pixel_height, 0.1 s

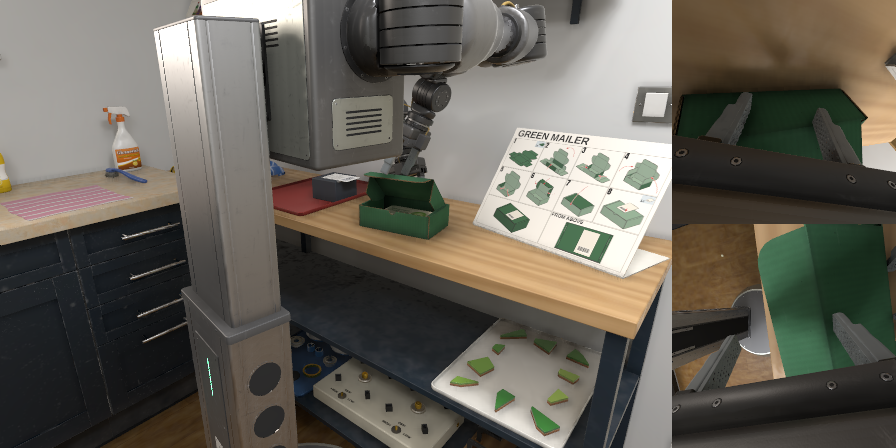R 153 249 1144, -40 92 5, 58 21 78, 103. L 222 373 1276, 14 90 -41, 75 -37 -55, 69. Base. Camera 429, -1 33 94, 100 3 0

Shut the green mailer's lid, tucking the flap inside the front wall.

R393169182490500504467 L412199056 B500500500
